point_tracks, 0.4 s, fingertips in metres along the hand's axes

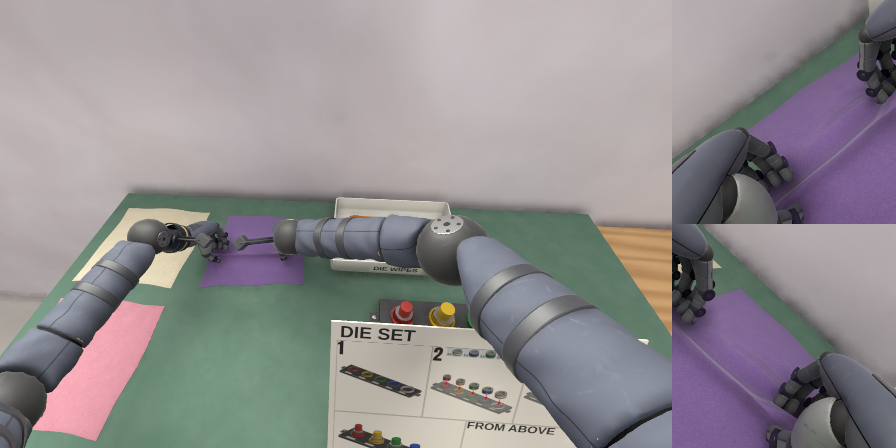R -144 74 804, -10 64 76, -21 -76 62, 18, tips 15 30 124, 21 63 125, 4 63 125, -13 61 122, -27 63 109. L -310 76 803, 14 66 74, -18 75 -63, 26, tips 15 -27 124, 21 -66 125, 4 -69 125, -13 -66 122, -27 -68 109. Base. Head 0 48. Camera 663, 0 -67 -74
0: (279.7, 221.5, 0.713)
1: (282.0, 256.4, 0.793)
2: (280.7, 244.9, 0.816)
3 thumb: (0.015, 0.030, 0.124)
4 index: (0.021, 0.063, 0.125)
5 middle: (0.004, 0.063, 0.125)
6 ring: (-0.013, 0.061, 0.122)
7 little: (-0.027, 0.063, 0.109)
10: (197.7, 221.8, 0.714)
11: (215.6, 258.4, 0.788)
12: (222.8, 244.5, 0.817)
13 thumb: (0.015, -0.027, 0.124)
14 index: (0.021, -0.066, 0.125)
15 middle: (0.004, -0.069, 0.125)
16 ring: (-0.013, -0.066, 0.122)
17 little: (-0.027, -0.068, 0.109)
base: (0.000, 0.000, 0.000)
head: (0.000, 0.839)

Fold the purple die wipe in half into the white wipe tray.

0: (279.9, 222.1, 0.717)
1: (282.0, 254.0, 0.802)
2: (281.2, 247.9, 0.814)
3 thumb: (0.016, 0.047, 0.120)
4 index: (0.021, 0.055, 0.122)
5 middle: (0.004, 0.059, 0.124)
6 ring: (-0.013, 0.059, 0.122)
7 little: (-0.027, 0.061, 0.109)
10: (198.1, 222.2, 0.716)
11: (218.0, 254.7, 0.799)
12: (221.1, 248.7, 0.811)
13 thumb: (0.017, -0.050, 0.118)
14 index: (0.021, -0.053, 0.122)
15 middle: (0.004, -0.061, 0.123)
16 ring: (-0.012, -0.060, 0.122)
17 little: (-0.027, -0.063, 0.109)
